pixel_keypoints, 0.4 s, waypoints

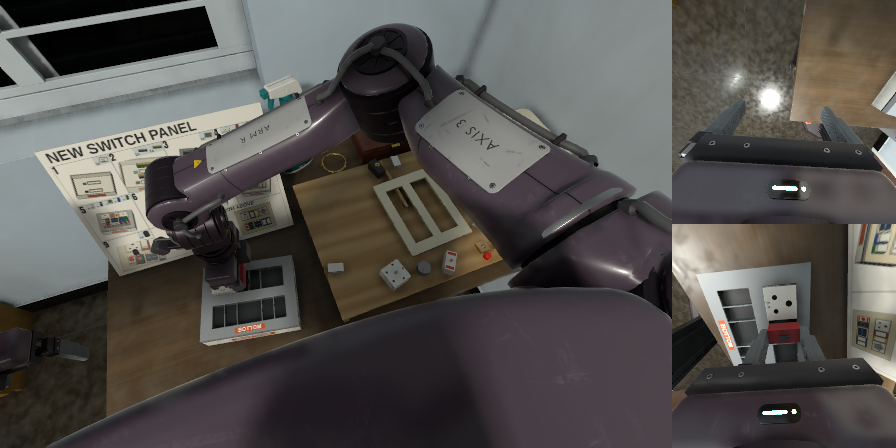R -202 102 640, 0 50 87, -16 -86 49, 44. L -489 238 519, 0 50 87, 94 -30 17, 110. Base. Head -20 60. Camera 697, 0 -50 -87

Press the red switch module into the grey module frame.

R383537504402593507401556500 L140697501249690501164733501 B500500500
